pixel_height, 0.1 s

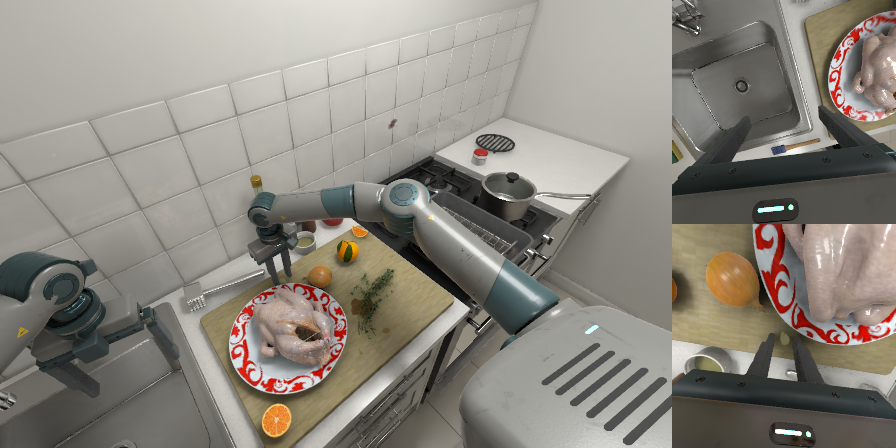R -197 741 596, 0 100 -1, -76 0 -65, 34. L -397 568 250, 0 100 0, 88 0 48, 126. Base. Camera 788, -3 67 74, 100 4 0

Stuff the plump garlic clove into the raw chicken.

R282278033500500500496 L134368220500500500500 B500500500
